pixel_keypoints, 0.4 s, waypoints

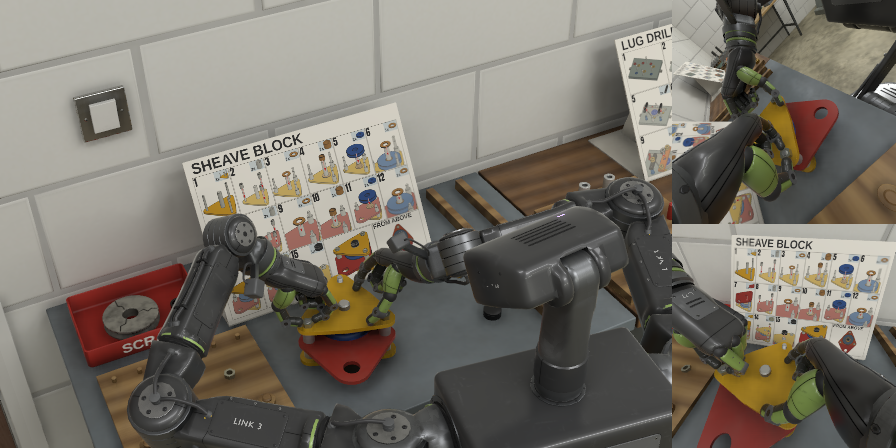R 50 129 1636, -51 77 39, -31 -58 75, 49, tips 21 2 124, 15 89 124, 7 44 74, -10 40 66, -22 39 60. L -47 166 1617, 5 80 60, -97 18 -15, 5, tips 19 -33 107, 18 -61 109, 6 -43 65, -10 -41 58, -22 -40 53. Base. Camera 1178, -5 -80 -60

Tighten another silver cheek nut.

R564544508537648505522608508t489499499i495501500m500500500r500500500l500500500 L465564502465648502477647500t501480488i505521485m500499498r500500498l500499498 B500500500
